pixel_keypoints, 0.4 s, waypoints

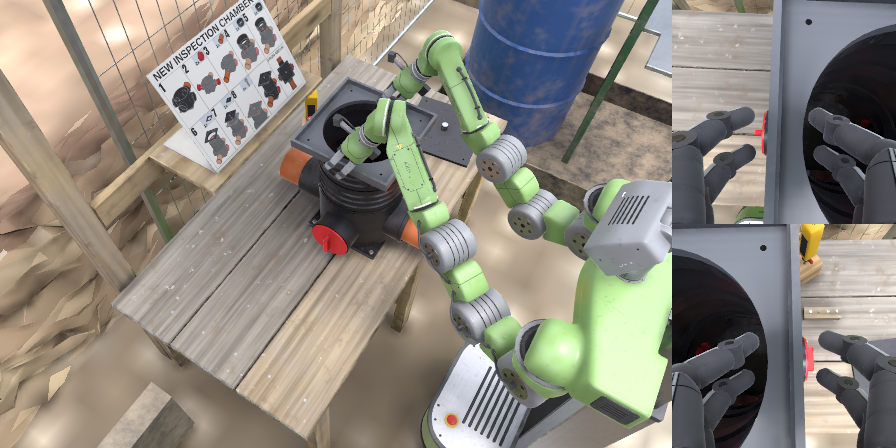R 149 -348 1497, -42 26 87, 52 -71 47, 49, tips 18 -28 146, 18 37 146, -18 37 146, -18 -35 146. L 12 -163 1375, -42 27 87, 52 -71 47, 44, tips 19 28 146, 18 -32 147, -18 -33 146, -18 36 147. Base. Camera 1474, 0 -55 -83

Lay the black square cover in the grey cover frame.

R578278492549320493559301491t500498500i500494500m500495500r500503500 L528374491513389493498416490t500502500i500501501m500502500r500495500 B500500500
